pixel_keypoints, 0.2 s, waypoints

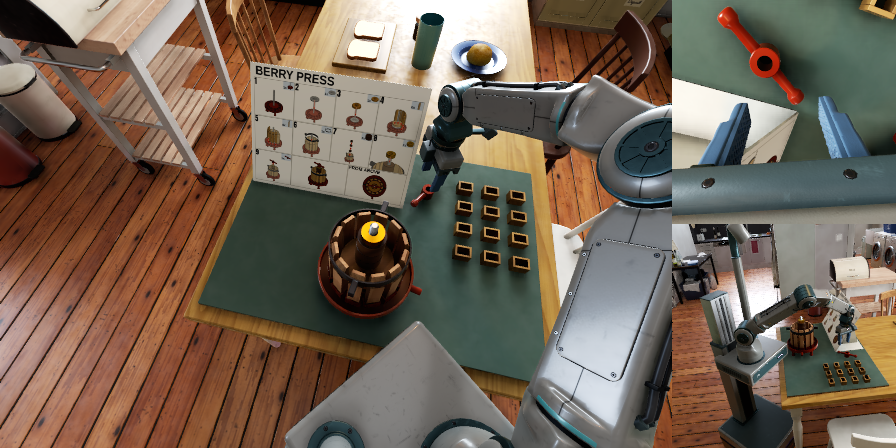R 233 -116 799, -1 51 86, 17 85 -50, 56. Base. Head 52 61. Camera 764, 0 -49 -87

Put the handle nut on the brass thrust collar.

R609382548589414541599449544 B500500500
